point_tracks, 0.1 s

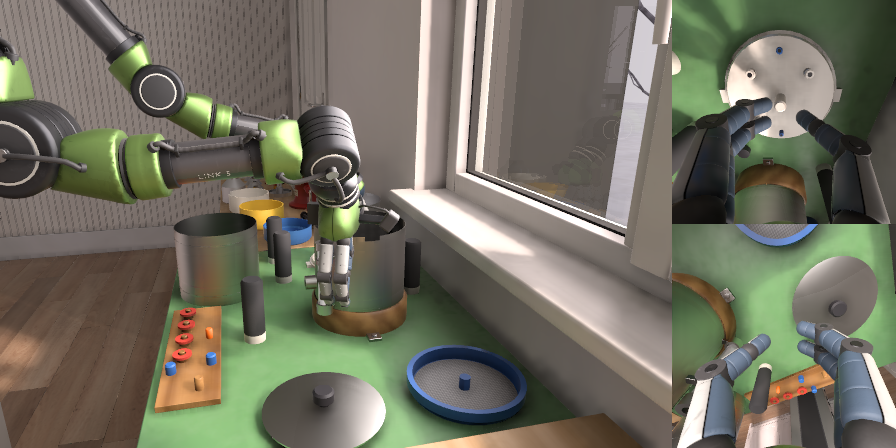R 6 98 735, 1 96 30, -22 29 -93, 29, tips 0 -24 145, 12 22 147, -12 22 146. L 24 24 1198, 1 96 29, 99 -5 11, 26, tips 0 22 145, 12 -21 146, -12 -21 146. Base. Camera 452, -1 -96 -29
0: (338.4, 211.4, 0.699)
1: (342.4, 282.3, 0.757)
2: (335.6, 295.9, 0.712)
3: (0.000, -0.024, 0.145)
4: (0.012, 0.022, 0.147)
5: (-0.012, 0.022, 0.146)
10: (344.5, 184.6, 1.163)
11: (354.2, 232.4, 1.201)
12: (335.4, 233.4, 1.196)
13: (0.000, 0.022, 0.145)
14: (0.012, -0.021, 0.146)
15: (-0.012, -0.021, 0.146)
base: (0.000, 0.000, 0.000)

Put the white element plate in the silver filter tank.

0: (338.6, 211.8, 0.699)
1: (342.6, 282.5, 0.758)
2: (335.8, 296.2, 0.712)
3: (0.000, -0.023, 0.145)
10: (344.5, 188.3, 1.166)
11: (353.1, 235.9, 1.204)
12: (336.5, 236.7, 1.199)
13: (0.000, 0.018, 0.145)
14: (0.012, -0.017, 0.146)
15: (-0.012, -0.017, 0.146)
